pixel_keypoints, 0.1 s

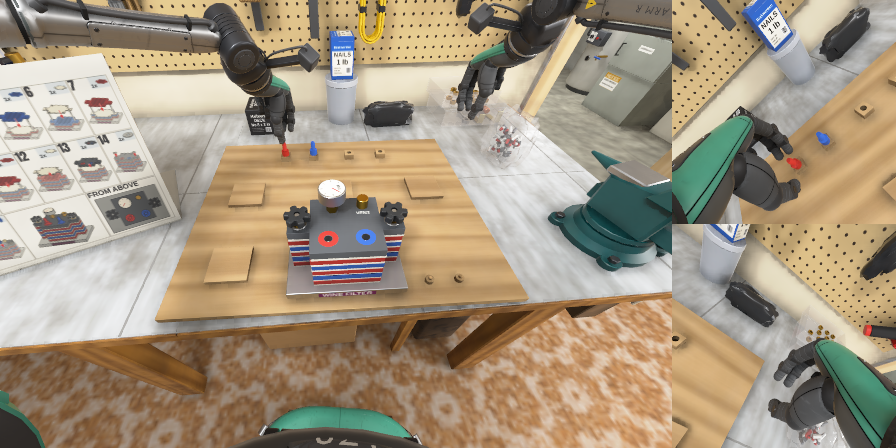R 288 -250 553, 0 67 75, -6 -74 66, 22, tips 15 28 125, 24 66 126, 6 66 125, -10 40 66, -21 39 60. L -114 -204 564, 2 65 76, -10 76 -64, 32, tips 15 -23 124, 24 -70 126, 6 -70 125, -10 -40 66, -22 -39 59. Base. Head 3 44. Camera 393, 0 -66 -75

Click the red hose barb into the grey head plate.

R657227500636334496627319503t500500500i500500500m500499500r500500500l500500500 L436276560444370549446351553t500500500i500500500m500500500r500500500l500500500 B500500500 E500499
